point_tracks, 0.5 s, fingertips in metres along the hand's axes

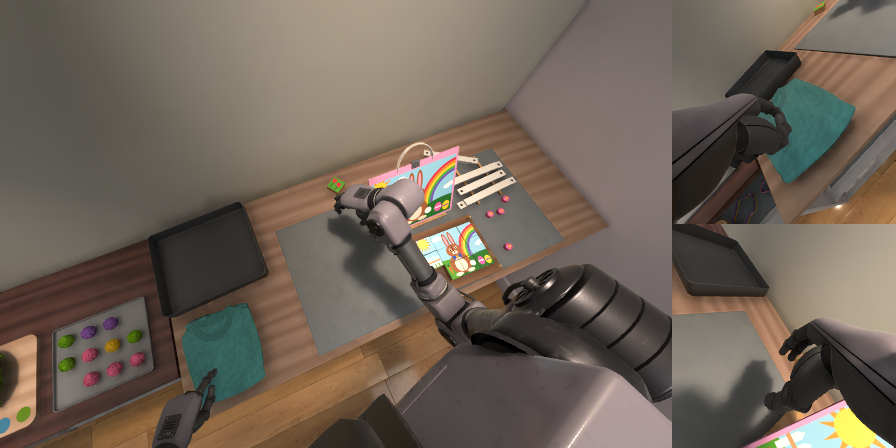R 46 -25 728, -1 36 93, -82 -53 20, 60, tips 15 9 124, 24 84 125, 5 84 125, -11 40 66, -27 38 59. L -318 442 615, 0 37 93, 13 92 -37, 0, tips 33 -78 94, 26 -110 122, 5 -40 64, -11 -37 58, -27 -36 54. Base. Head -39 69. Camera 828, 0 -36 -93
0: (353.8, 195.4, 0.617)
1: (362.2, 221.6, 0.720)
2: (339.3, 207.4, 0.736)
3 thumb: (0.015, 0.009, 0.124)
4 index: (0.024, 0.084, 0.125)
5 middle: (0.005, 0.084, 0.125)
6 ring: (-0.011, 0.040, 0.066)
7 little: (-0.027, 0.038, 0.059)
10: (178.7, 417.9, 0.503)
11: (207.0, 405.4, 0.611)
12: (207.5, 395.9, 0.618)
13 thumb: (0.033, -0.078, 0.094)
14 index: (0.026, -0.110, 0.122)
15 middle: (0.005, -0.040, 0.064)
16 ring: (-0.011, -0.037, 0.058)
17 little: (-0.027, -0.036, 0.054)
base: (0.000, 0.000, 0.000)
head: (-0.687, 1.199)

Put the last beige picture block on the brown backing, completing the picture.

0: (337.0, 158.5, 0.640)
1: (340.8, 193.6, 0.738)
2: (332.7, 171.7, 0.766)
4 index: (0.024, 0.084, 0.126)
5 middle: (0.005, 0.085, 0.125)
10: (178.5, 418.0, 0.503)
11: (206.9, 405.5, 0.611)
12: (207.4, 395.9, 0.618)
13 thumb: (0.032, -0.079, 0.094)
14 index: (0.027, -0.109, 0.122)
16 ring: (-0.011, -0.037, 0.059)
17 little: (-0.027, -0.036, 0.055)
